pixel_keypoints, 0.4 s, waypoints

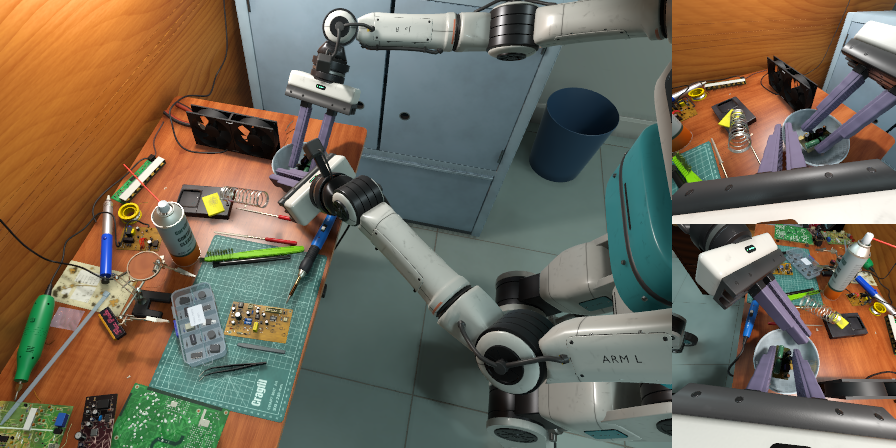R -62 -116 972, -27 91 31, -92 -34 18, 31. L -108 -89 954, -54 -21 81, 68 -68 28, 6. Camera 789, 0 -57 -82

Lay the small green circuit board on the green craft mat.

R484268440479371443457360442 L475443500447424499439434501
